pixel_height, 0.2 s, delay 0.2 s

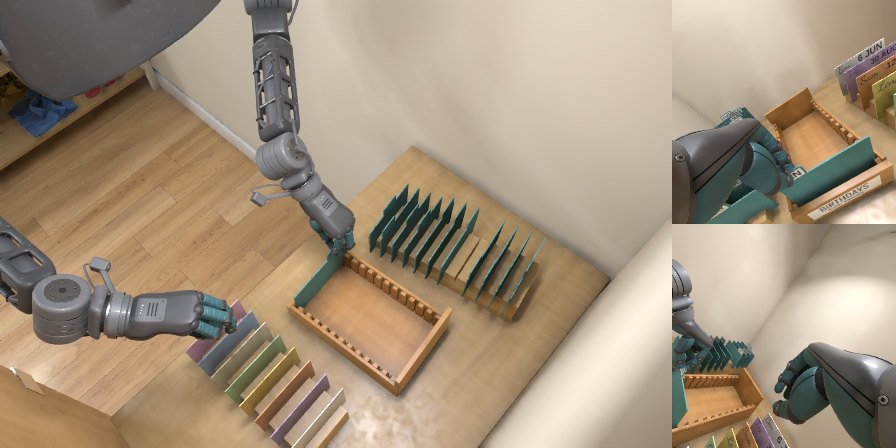R -228 763 284, 50 86 0, 86 -50 1, 10, tips 15 34 124, 24 59 125, 6 59 126, -10 40 66. L -64 932 506, 5 100 -7, -80 8 59, 0, tips 15 -39 124, 23 -52 126, 7 -53 125, -11 -43 56. Base. Camera 1063, -6 86 51, 100 7 0

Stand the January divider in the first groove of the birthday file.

R220323300500500500499t500501500i500500500m500500500r500500500 L334247122499500501500t500499500i500500501m500501500r500500500 B500500500
